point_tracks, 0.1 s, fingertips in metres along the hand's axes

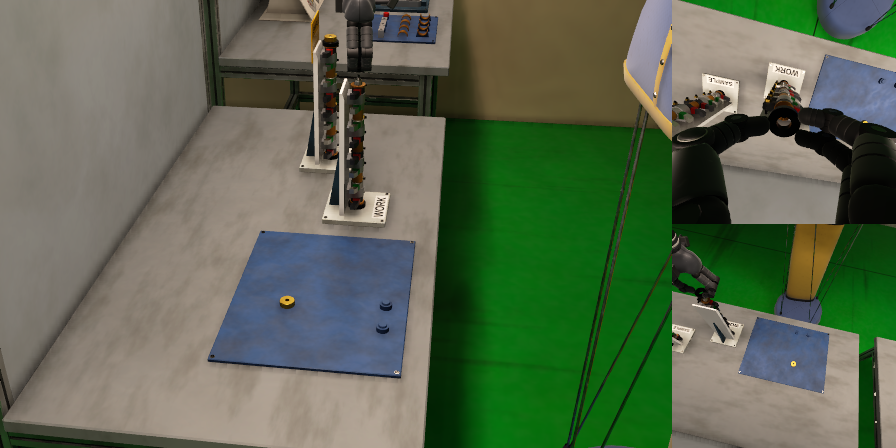R 50 -351 1900, 1 86 50, 2 50 -86, 31, tips 0 -29 159, 15 25 160, -15 25 161. Base. Camera 1022, 0 -86 -51
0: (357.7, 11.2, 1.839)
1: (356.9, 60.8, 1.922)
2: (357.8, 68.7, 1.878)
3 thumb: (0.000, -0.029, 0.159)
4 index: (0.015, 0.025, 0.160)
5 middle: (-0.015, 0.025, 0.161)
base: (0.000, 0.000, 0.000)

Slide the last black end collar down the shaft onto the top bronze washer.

0: (357.0, 14.2, 1.841)
1: (356.4, 64.6, 1.917)
2: (357.0, 70.3, 1.886)
3 thumb: (0.000, -0.015, 0.153)
4 index: (0.015, 0.014, 0.156)
5 middle: (-0.015, 0.014, 0.156)
